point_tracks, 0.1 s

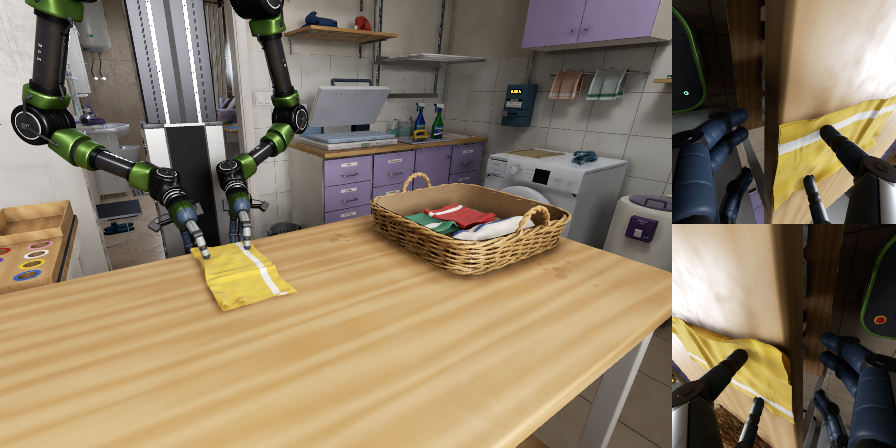R -336 82 875, 42 91 0, -45 21 87, 80, tips 0 -49 145, 12 48 146, -12 47 146. L -249 62 925, 13 98 -17, 45 -21 -87, 79, tips 0 49 145, 12 -47 146, -12 -47 146. Base. Camera 1263, 0 -93 -36
0: (182.0, 212.2, 0.876)
1: (204.5, 252.6, 0.832)
2: (199.8, 257.8, 0.919)
3: (0.000, -0.049, 0.145)
4: (0.012, 0.048, 0.146)
5: (-0.012, 0.047, 0.146)
10: (237.9, 202.7, 0.945)
11: (246.1, 243.2, 0.882)
12: (237.9, 248.9, 0.968)
13: (0.000, 0.049, 0.145)
14: (0.012, -0.047, 0.146)
15: (-0.012, -0.047, 0.146)
base: (0.000, 0.000, 0.000)

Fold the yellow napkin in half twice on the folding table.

0: (181.7, 214.3, 0.885)
1: (203.8, 253.2, 0.842)
2: (200.3, 259.5, 0.915)
3: (0.000, -0.045, 0.145)
4: (0.012, 0.047, 0.146)
10: (237.1, 204.4, 0.954)
11: (245.4, 242.8, 0.886)
12: (238.0, 250.7, 0.969)
13: (0.000, 0.047, 0.146)
